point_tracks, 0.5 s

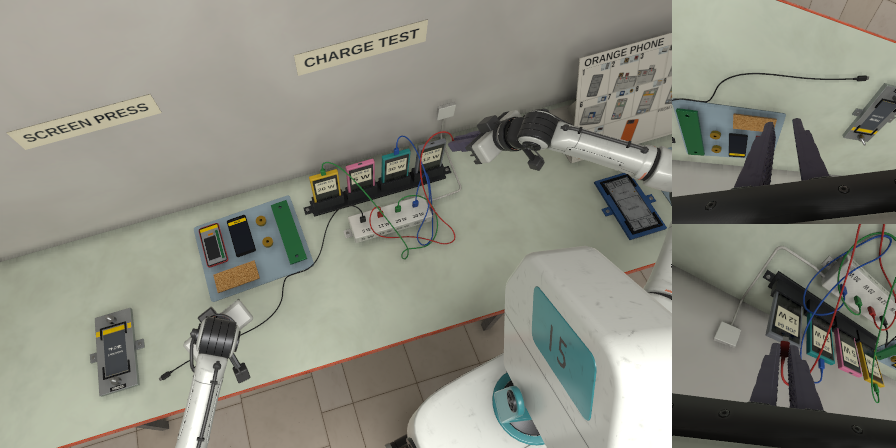R 293 -194 1168, -36 -6 93, -73 64 -24, 12. L -253 217 1058, -21 11 97, -76 61 -23, 25. Base. Camera 1215, -7 -44 -90
0: (489.0, 137.2, 1.056)
1: (460.7, 138.6, 1.172)
2: (451.9, 146.5, 1.164)
10: (218.4, 328.0, 0.941)
11: (211.1, 329.0, 1.053)
12: (227.7, 315.6, 1.063)
base: (0.000, 0.000, 0.000)

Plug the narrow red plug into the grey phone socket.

0: (461.6, 153.6, 1.091)
1: (442.5, 134.2, 1.192)
2: (435.0, 136.8, 1.191)
10: (218.4, 328.0, 0.941)
11: (211.1, 328.9, 1.053)
12: (227.7, 315.5, 1.063)
